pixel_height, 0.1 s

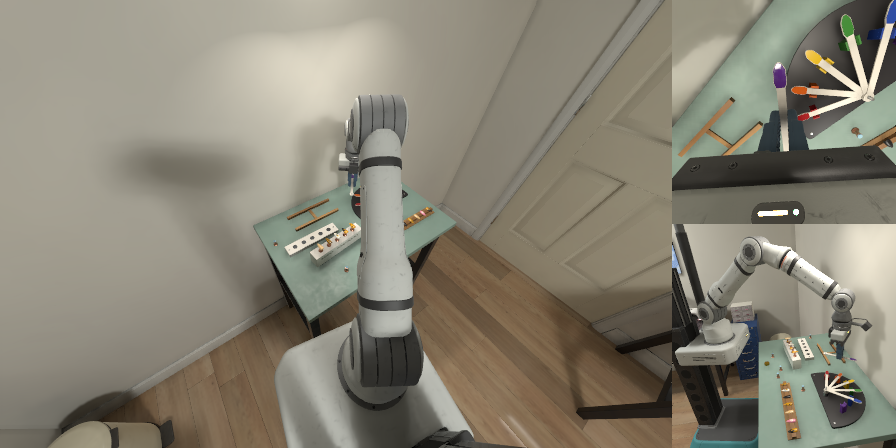R 66 603 742, -1 100 -1, 100 1 -7, 9. Camera 706, 0 76 65, 100 0 0

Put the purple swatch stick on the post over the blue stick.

R367179102500525499491
